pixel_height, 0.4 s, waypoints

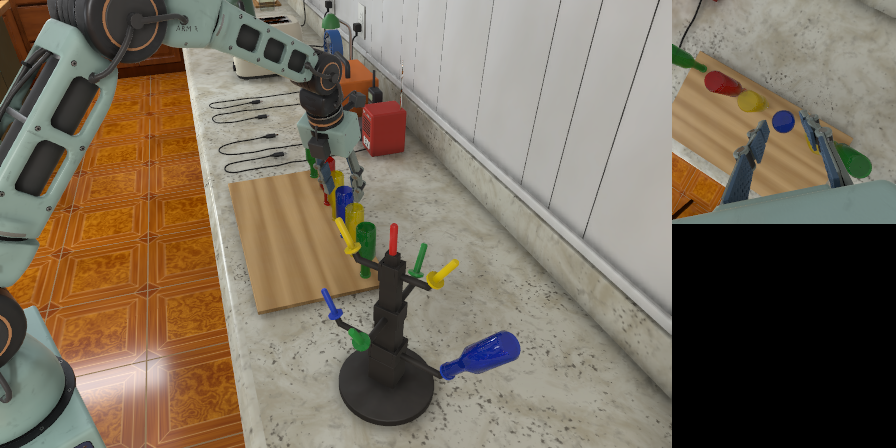R 2 542 890, 15 95 27, 87 0 -49, 55. Base. Camera 680, -1 58 81, 100 2 0

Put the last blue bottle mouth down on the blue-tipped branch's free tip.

R343192122500500500500 B500500500
